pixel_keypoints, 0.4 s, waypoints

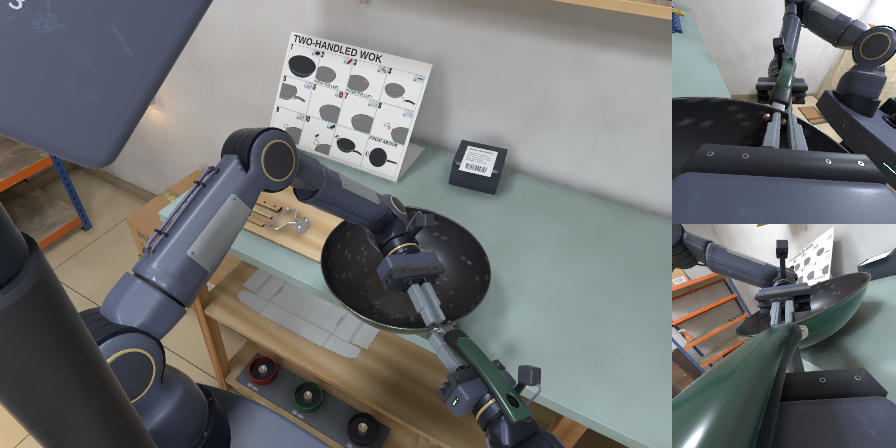R 176 197 794, -45 -58 67, 85 -4 53, 7. L 167 160 804, 32 78 -53, -88 5 -47, 10. Base. Camera 746, 0 -74 -67

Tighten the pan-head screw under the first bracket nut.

R649760500597673502607670499 L569554499590641499604638499 B500500500
